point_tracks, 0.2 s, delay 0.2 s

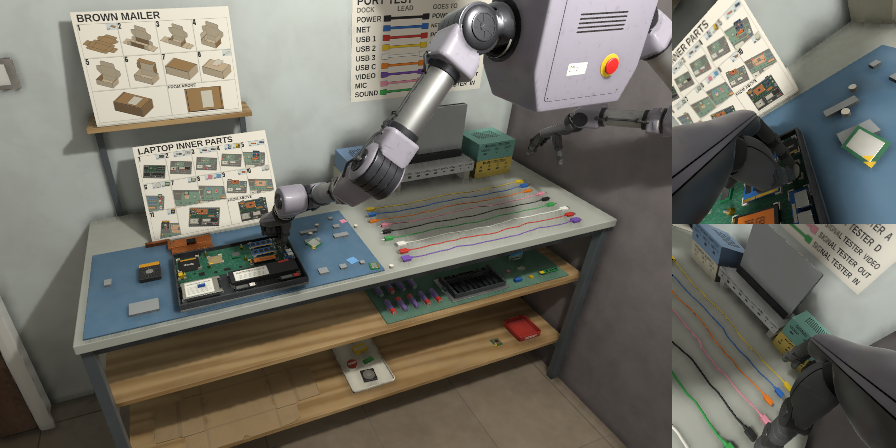R 723 -232 1633, 0 86 52, -58 -42 69, 96, tips 15 -12 123, 26 105 124, 5 106 125, -16 106 122, -40 102 103. L -163 56 1411, 0 86 51, 54 43 -72, 0, tips 14 -38 125, 21 -52 125, 5 -45 65, -12 -42 57, -28 -39 52. Base. Camera 814, 0 -86 -52
0: (552.2, 122.5, 1.571)
1: (559.1, 161.6, 1.593)
2: (529.3, 150.7, 1.674)
3: (0.015, -0.012, 0.123)
4: (0.026, 0.105, 0.124)
5: (0.005, 0.106, 0.125)
6: (-0.016, 0.106, 0.122)
7: (-0.040, 0.102, 0.103)
10: (278.0, 206.3, 1.350)
11: (282.0, 243.1, 1.404)
12: (278.9, 240.1, 1.418)
13: (0.014, -0.038, 0.125)
14: (0.021, -0.052, 0.125)
15: (0.005, -0.045, 0.065)
16: (-0.012, -0.042, 0.057)
17: (-0.028, -0.039, 0.052)
base: (0.000, 0.000, 0.000)

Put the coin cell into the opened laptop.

0: (552.3, 122.5, 1.571)
1: (559.2, 161.5, 1.593)
2: (529.4, 150.7, 1.673)
10: (278.1, 205.2, 1.348)
11: (282.0, 242.2, 1.401)
12: (279.0, 239.1, 1.416)
13: (0.016, -0.046, 0.122)
14: (0.021, -0.047, 0.123)
15: (0.005, -0.044, 0.066)
16: (-0.012, -0.042, 0.058)
17: (-0.028, -0.039, 0.053)
